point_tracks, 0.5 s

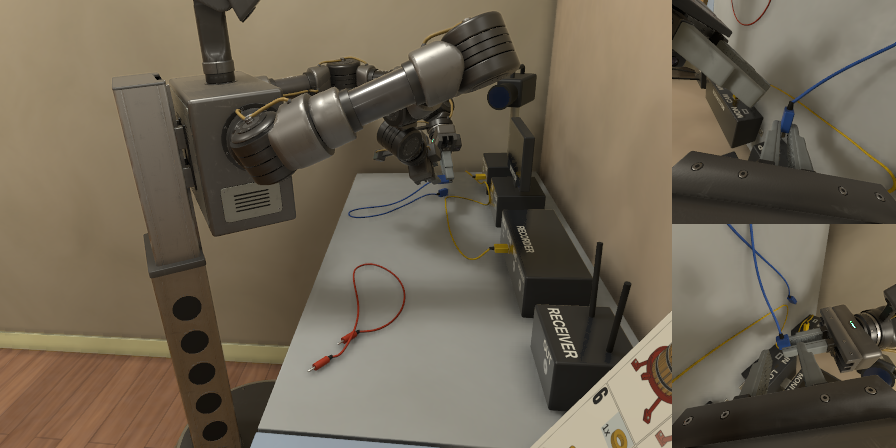R 240 -128 1222, 51 26 82, -9 -93 35, 36. L 286 -120 1267, 8 93 -35, 1 35 94, 11. Base. Camera 1391, -7 -91 -41
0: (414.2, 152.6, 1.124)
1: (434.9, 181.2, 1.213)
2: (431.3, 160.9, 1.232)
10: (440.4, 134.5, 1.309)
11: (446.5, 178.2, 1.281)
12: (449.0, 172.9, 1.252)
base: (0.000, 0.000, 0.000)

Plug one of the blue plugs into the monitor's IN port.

0: (422.2, 160.3, 1.159)
1: (441.3, 187.8, 1.248)
2: (437.9, 167.9, 1.267)
10: (440.4, 134.5, 1.309)
11: (446.9, 177.3, 1.276)
12: (448.5, 173.8, 1.257)
